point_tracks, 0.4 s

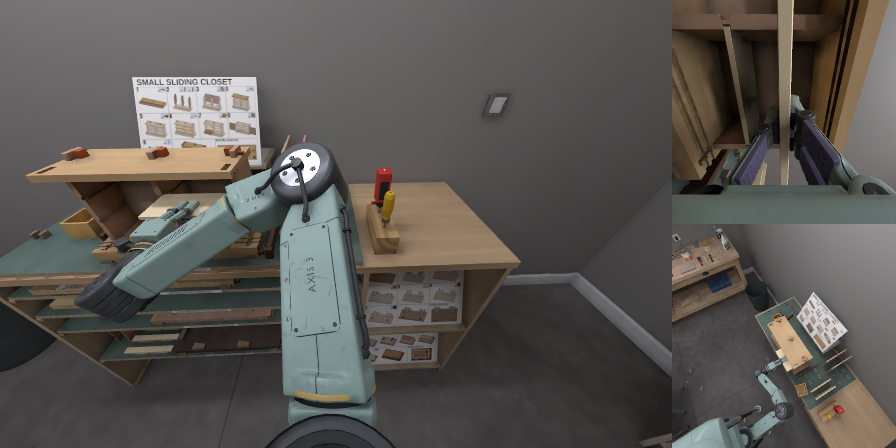R -365 -36 556, -5 -61 79, 0 -79 -61, 8. Base. Camera 509, 0 -80 -60
0: (160.5, 241.1, 0.461)
1: (190.1, 213.2, 0.564)
2: (185.6, 203.7, 0.547)
base: (0.000, 0.000, 0.000)

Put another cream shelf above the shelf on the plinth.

0: (166.7, 233.6, 0.480)
1: (193.7, 206.6, 0.581)
2: (190.7, 200.0, 0.569)
